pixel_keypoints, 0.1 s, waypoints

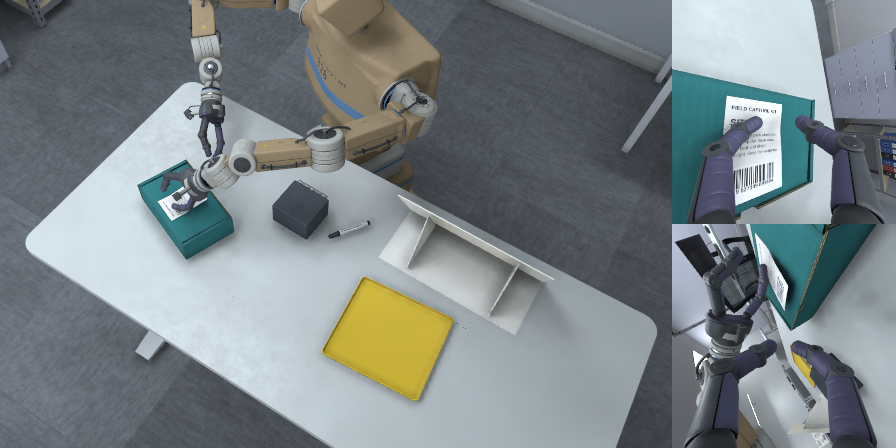R -343 -196 1814, 4 99 -15, 39 12 91, 15, tips 0 -16 146, 0 16 147. L -451 -79 1772, -73 22 65, -49 -83 -28, 38, tips 0 21 146, 0 -33 149. Base. Camera 1602, 5 -52 -85

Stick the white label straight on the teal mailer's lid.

R376321500373381502379384498t500500500i500500500 L366434503331432501349471505t500500500i500475499 B500500500
